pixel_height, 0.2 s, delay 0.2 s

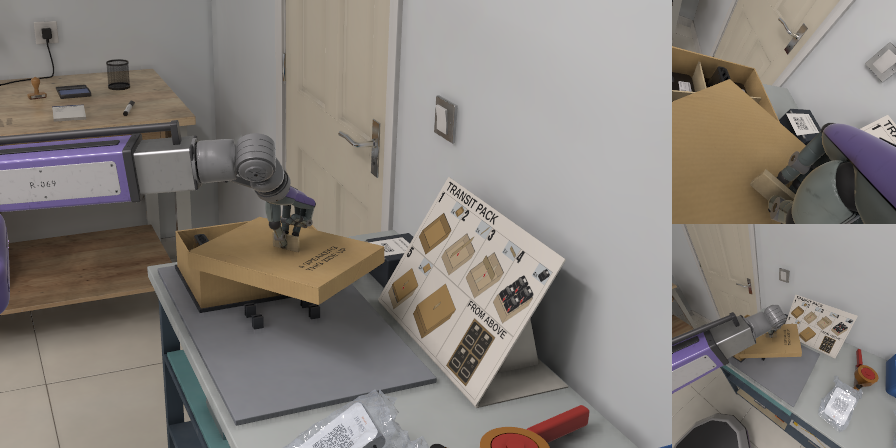R -83 740 1637, 1 100 -1, 50 0 87, 0, tips 14 40 121, 22 56 121, 3 55 122, -8 28 65, -16 31 57. Base. Camera 945, 1 40 92, 100 -2 0

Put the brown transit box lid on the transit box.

R276228205501553502499t503525487i499487495m501488493r500500498l500499501
